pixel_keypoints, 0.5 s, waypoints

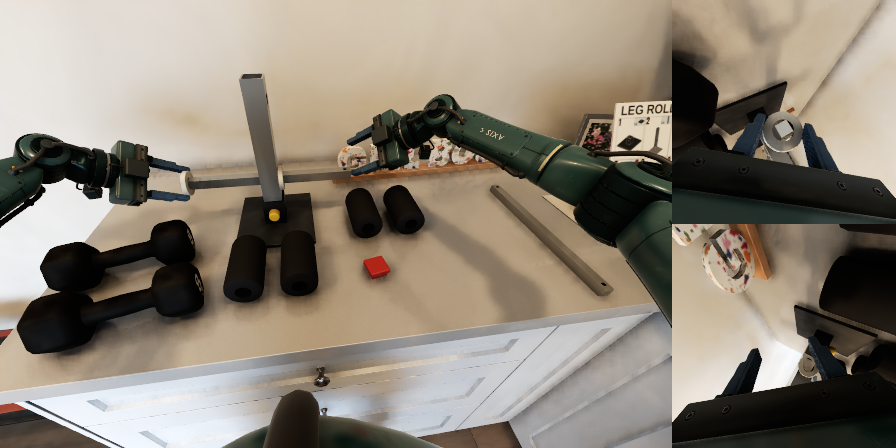R 45 -158 642, -74 20 64, 11 98 -17, 66. L -333 -88 596, 61 7 79, -9 -98 16, 52. Base. Head -7 40. Camera 442, 0 -77 -64

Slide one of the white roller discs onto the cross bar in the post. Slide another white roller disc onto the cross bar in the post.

R563368499516373500520424499 L336415524394414519395453522
